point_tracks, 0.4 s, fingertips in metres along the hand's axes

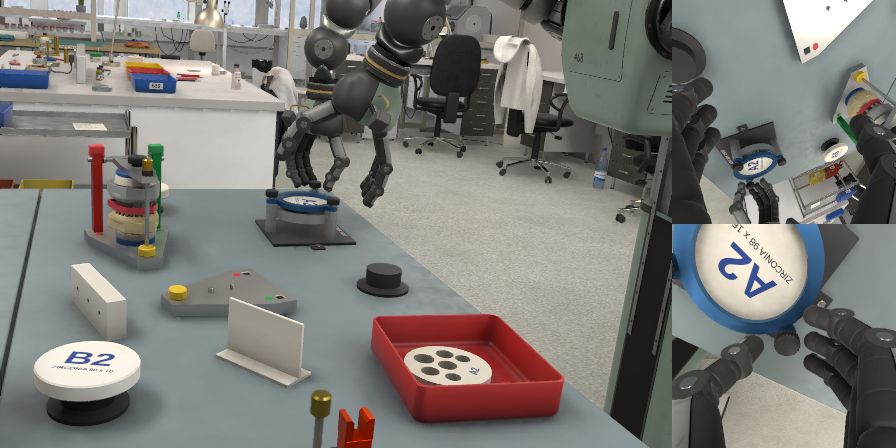R -36 -81 1356, -8 96 27, -82 -22 53, 33, tips 0 -26 145, 23 24 147, 0 24 147, -23 24 146. L -10 -73 1013, -46 79 40, -89 -39 -25, 112, tips 0 66 145, 23 -64 147, 0 -64 147, -23 -64 146. Base. Camera 1241, 8 -96 -27
0: (320.4, 112.6, 1.324)
1: (327.4, 181.2, 1.342)
2: (303.8, 175.7, 1.370)
3 thumb: (0.000, -0.026, 0.145)
4 index: (0.023, 0.024, 0.147)
5 middle: (0.000, 0.024, 0.147)
6 ring: (-0.023, 0.024, 0.146)
10: (370.0, 92.8, 0.964)
11: (283.9, 149.0, 0.996)
12: (370.2, 188.3, 1.029)
13 thumb: (0.000, 0.066, 0.145)
14 index: (0.023, -0.064, 0.147)
15 middle: (0.000, -0.064, 0.147)
16 ring: (-0.023, -0.064, 0.146)
base: (0.000, 0.000, 0.000)

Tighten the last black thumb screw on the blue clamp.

0: (320.1, 113.0, 1.325)
1: (323.9, 180.9, 1.346)
2: (306.4, 176.7, 1.369)
3 thumb: (0.000, -0.018, 0.145)
4 index: (0.023, 0.017, 0.147)
5 middle: (0.000, 0.020, 0.147)
6 ring: (-0.023, 0.019, 0.146)
10: (370.0, 92.8, 0.964)
11: (283.9, 148.9, 0.996)
12: (370.3, 188.3, 1.029)
15 middle: (0.000, -0.065, 0.147)
